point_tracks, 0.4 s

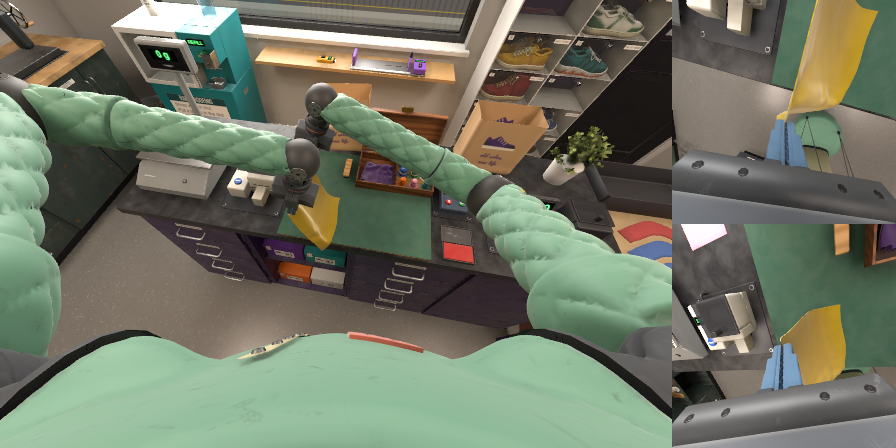R -87 -221 820, -24 47 85, 95 28 11, 2. L -127 -41 710, -24 47 85, 95 28 11, 2. Base. Head 0 58. Camera 1680, 0 -52 -85
0: (315.0, 128.0, 0.718)
1: (305.8, 155.7, 0.819)
2: (312.1, 157.8, 0.821)
10: (295.3, 183.6, 0.608)
11: (294.8, 209.8, 0.711)
12: (287.4, 207.6, 0.708)
base: (0.000, 0.000, 0.000)
head: (-0.002, 1.010)

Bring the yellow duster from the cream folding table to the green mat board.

0: (308.0, 133.0, 0.737)
1: (298.9, 159.0, 0.838)
2: (306.0, 161.3, 0.841)
10: (287.5, 187.2, 0.627)
11: (288.0, 212.3, 0.730)
12: (279.8, 209.8, 0.727)
